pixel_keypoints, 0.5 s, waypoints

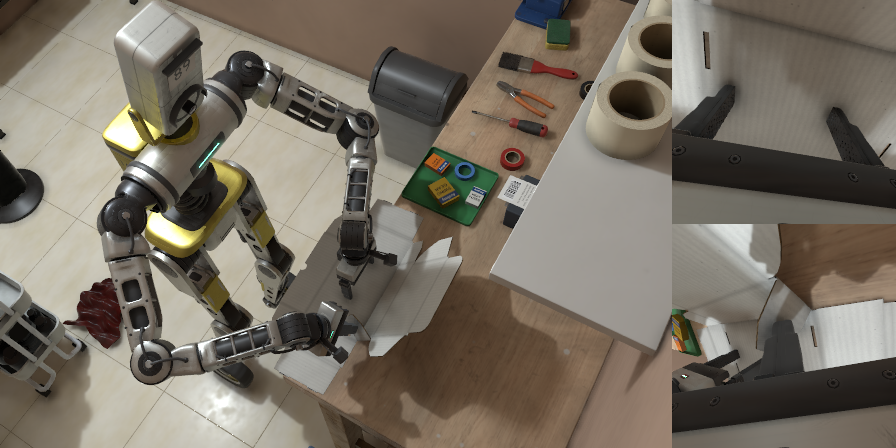R 35 239 1596, 58 11 81, -37 92 14, 0. L 57 130 1715, 9 50 86, -50 77 -40, 99. Base. Camera 1560, -9 -50 -86

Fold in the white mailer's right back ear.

R495639511530634507524650508 L519547504509610503534549504 B500500500
